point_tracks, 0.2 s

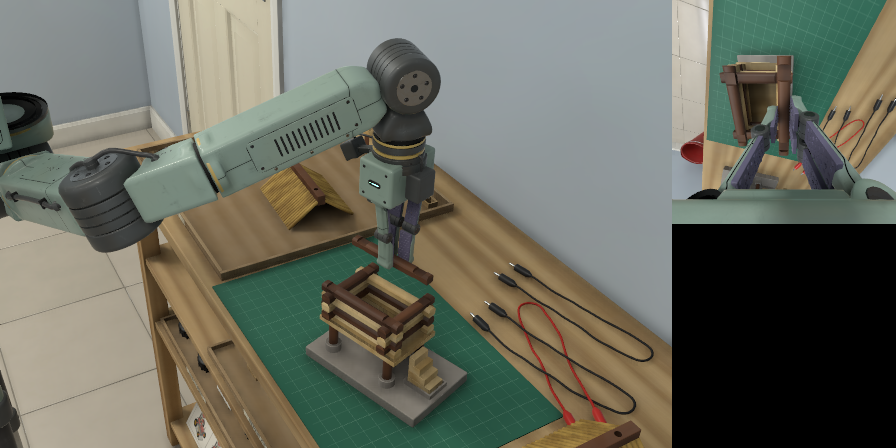R 73 35 1046, -1 83 56, 69 -40 60, 13. Base. Camera 779, 1 -83 -56
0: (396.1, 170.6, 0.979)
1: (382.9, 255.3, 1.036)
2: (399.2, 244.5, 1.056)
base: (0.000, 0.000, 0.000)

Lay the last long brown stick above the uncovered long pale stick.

0: (399.9, 182.0, 0.976)
1: (389.9, 264.5, 1.037)
2: (400.0, 257.8, 1.049)
